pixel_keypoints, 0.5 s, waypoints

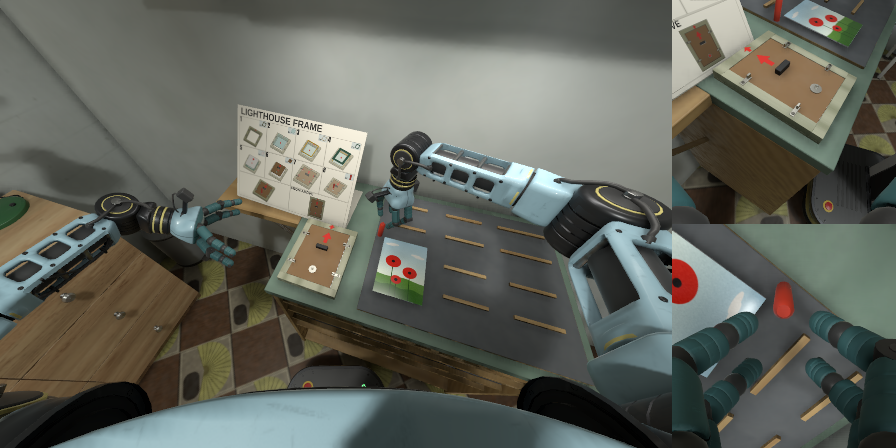R 158 -20 651, 0 60 80, -35 -75 56, 32, tips 19 -24 131, 19 24 131, -19 24 131, -19 -24 131. L -239 16 550, 89 16 43, 22 68 -70, 112, tips 19 88 117, 19 -88 117, -19 -88 118, -19 87 118. Base. Camera 602, 0 -60 -80

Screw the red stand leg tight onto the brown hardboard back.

R560455540554505538548490530t500500500i500500499m500500500r500500500 L345496501t500500500i500500500m500499499r500501499 B500500500
